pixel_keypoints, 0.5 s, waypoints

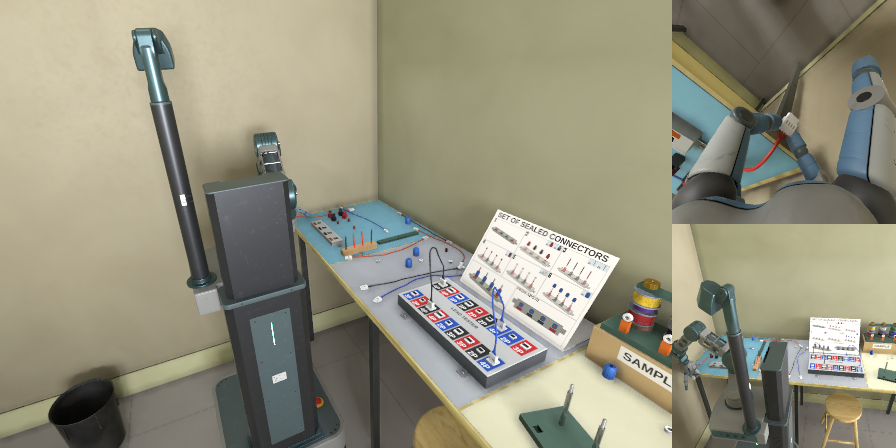R -241 4 1853, 27 84 47, -41 -34 85, 15, tips 0 -16 156, 111 0 148, 0 17 157, -111 0 148. Base. Camera 731, -5 -91 -40

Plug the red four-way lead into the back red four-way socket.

R452436487455472486454470480t500521487i489500506m500467478r511500507 B500500500
